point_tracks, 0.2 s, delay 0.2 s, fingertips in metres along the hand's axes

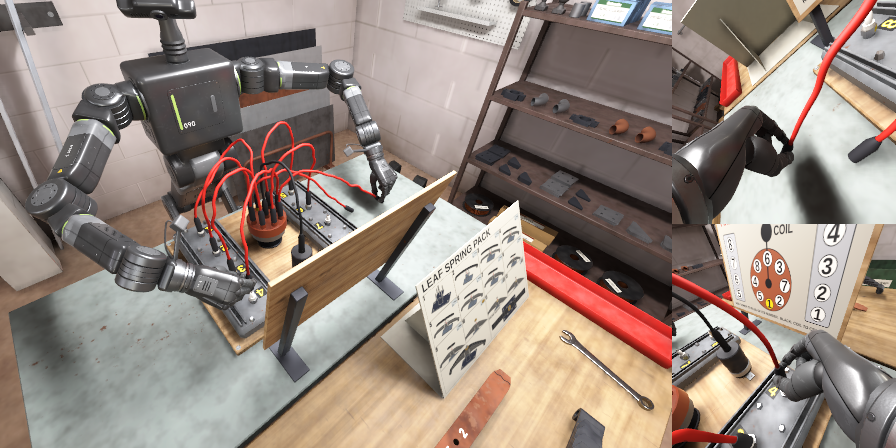R -205 130 745, 31 13 94, 88 35 -34, 3, tips 15 34 124, 16 58 125, 6 45 63, -10 43 56, -22 42 51. L 150 -95 1137, -5 73 68, -62 -56 55, 2, tips 14 -35 124, 17 -59 125, 7 -45 62, -10 -43 56, -22 -42 51. Base. Camera 764, 5 -73 -68
0: (212.2, 281.1, 0.632)
1: (243.1, 277.0, 0.749)
2: (250.7, 280.9, 0.741)
3 thumb: (0.015, 0.034, 0.124)
4 index: (0.016, 0.058, 0.125)
5 middle: (0.006, 0.045, 0.063)
6 ring: (-0.010, 0.043, 0.056)
7 little: (-0.022, 0.042, 0.051)
10: (382.4, 167.5, 1.055)
11: (375.0, 194.7, 1.143)
12: (379.4, 197.9, 1.130)
13 thumb: (0.014, -0.035, 0.124)
14 index: (0.017, -0.059, 0.125)
15 middle: (0.007, -0.045, 0.062)
16 ring: (-0.010, -0.043, 0.056)
17 little: (-0.022, -0.042, 0.051)
base: (0.000, 0.000, 0.000)

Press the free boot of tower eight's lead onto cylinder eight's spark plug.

0: (213.1, 281.4, 0.634)
1: (244.2, 277.6, 0.750)
2: (250.9, 281.1, 0.743)
3 thumb: (0.020, 0.068, 0.107)
4 index: (0.023, 0.024, 0.106)
6 ring: (-0.011, 0.042, 0.056)
7 little: (-0.021, 0.042, 0.051)
10: (382.4, 167.4, 1.055)
11: (375.2, 194.8, 1.142)
12: (379.1, 197.6, 1.131)
13 thumb: (0.024, -0.070, 0.107)
14 index: (0.024, -0.025, 0.106)
16 ring: (-0.011, -0.044, 0.055)
17 little: (-0.021, -0.042, 0.051)
